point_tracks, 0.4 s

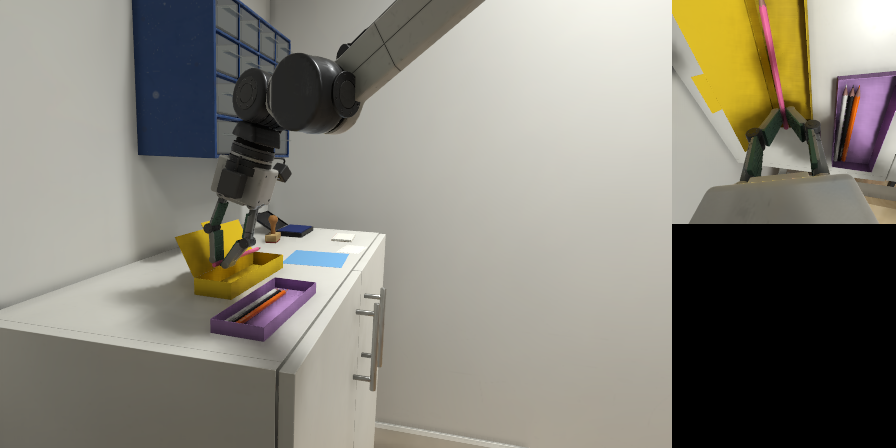R -175 54 664, -31 93 20, 91 35 -22, 7. Camera 219, 4 -99 -17
0: (242.7, 184.5, 0.641)
1: (214.8, 254.6, 0.667)
2: (229.6, 260.9, 0.661)

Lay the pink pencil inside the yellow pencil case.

0: (247.4, 183.9, 0.659)
1: (220.5, 252.2, 0.686)
2: (234.1, 258.1, 0.680)
